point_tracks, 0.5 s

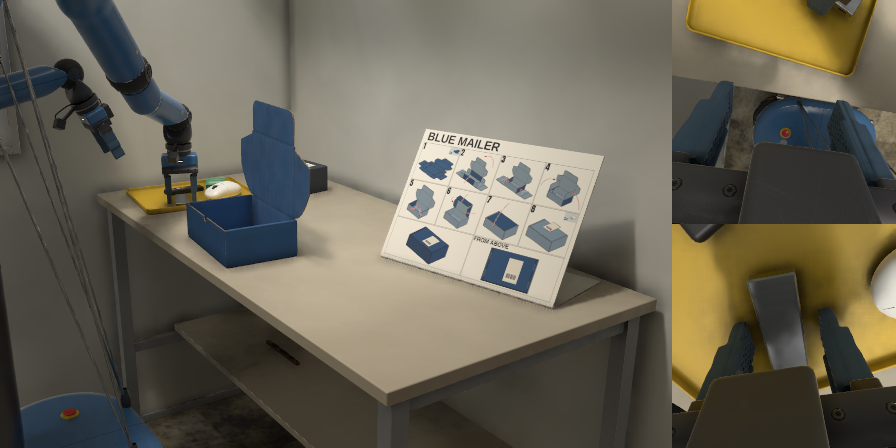R -421 -71 2138, 0 96 29, 98 -6 19, 55. L -584 -193 2046, 35 80 49, 55 25 -80, 80. Base. Camera 574, 0 -96 -29
0: (178.2, 153.8, 2.103)
1: (166.8, 197.8, 2.130)
2: (194.9, 196.3, 2.145)
10: (88.2, 109.1, 1.987)
11: (117.9, 152.3, 2.007)
12: (105.4, 145.8, 2.086)
base: (0.000, 0.000, 0.000)

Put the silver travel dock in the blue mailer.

0: (178.1, 153.9, 2.103)
1: (174.3, 197.4, 2.135)
2: (187.5, 196.7, 2.141)
10: (88.2, 109.2, 1.987)
11: (117.9, 152.4, 2.007)
12: (105.4, 145.8, 2.086)
